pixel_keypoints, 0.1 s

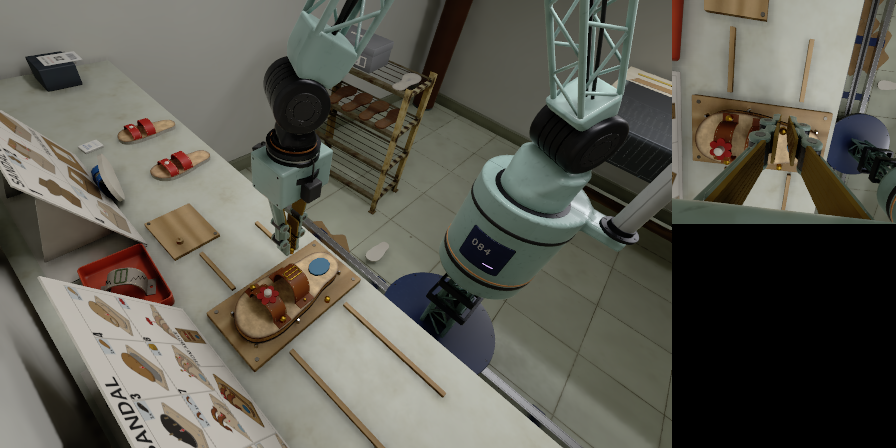R -104 38 760, -13 67 73, 69 -47 56, 12. Camera 693, 15 -68 -72

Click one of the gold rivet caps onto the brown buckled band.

R443479470438541476445534469
